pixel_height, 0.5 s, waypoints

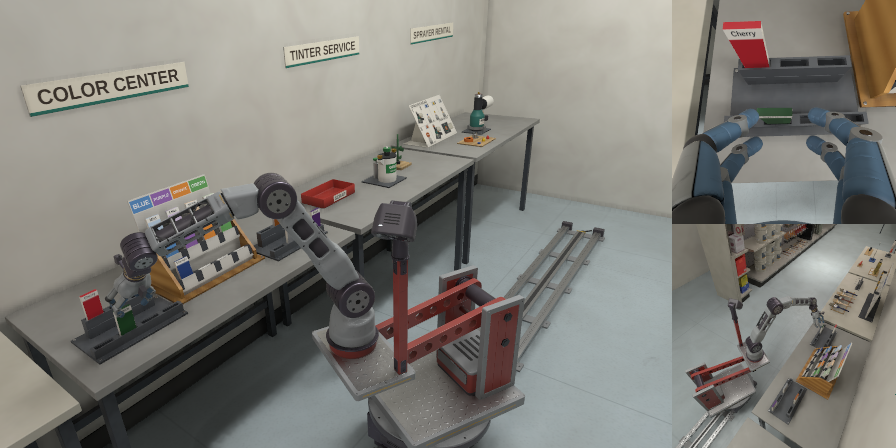R -648 764 1211, -43 83 35, 63 0 78, 55, tips 19 -35 146, 18 35 146, -18 35 147, -18 -35 147. Base. Camera 903, -2 41 91, 100 6 0

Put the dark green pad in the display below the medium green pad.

R125308126500500501501t500500500i500500500m500500500r500501499 B500500500
